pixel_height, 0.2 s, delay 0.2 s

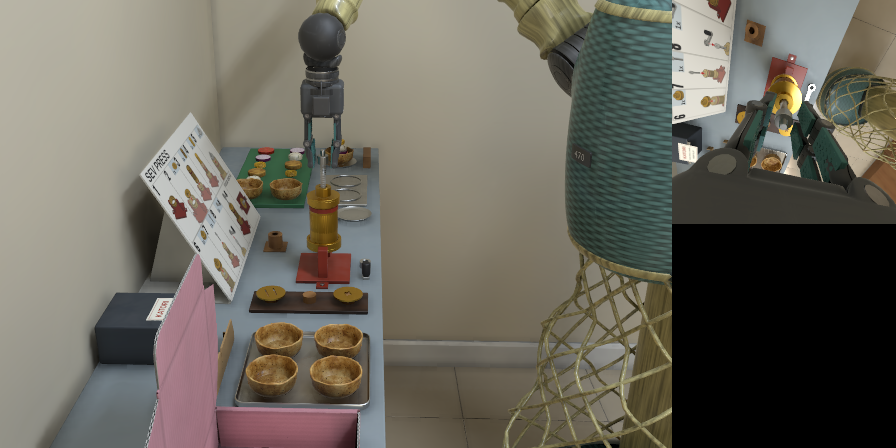R -29 482 1443, 0 100 0, 100 0 -4, 32. Base. Camera 735, 0 40 92, 100 1 0

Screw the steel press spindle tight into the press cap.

R322155252501398499500 B500500500
